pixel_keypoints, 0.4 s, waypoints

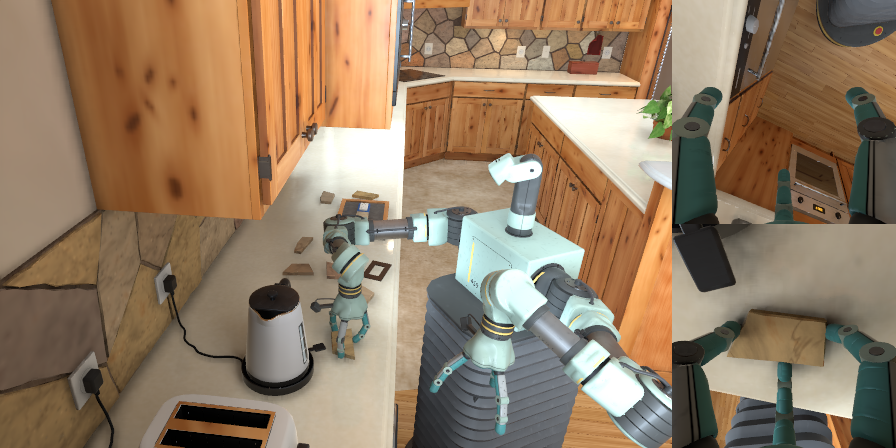R 34 311 1360, -1 90 44, 34 -41 85, 75, tips 0 -61 147, 49 30 146, -15 10 146. L 277 343 998, -15 93 33, 67 -15 73, 142, tips 0 82 147, 71 -41 147, -71 -41 147. Base. Camera 891, 1 -90 -44

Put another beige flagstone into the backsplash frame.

R513599493507668498516642489t500511500i487492499m510495495 L653680500i500500500 B500500500
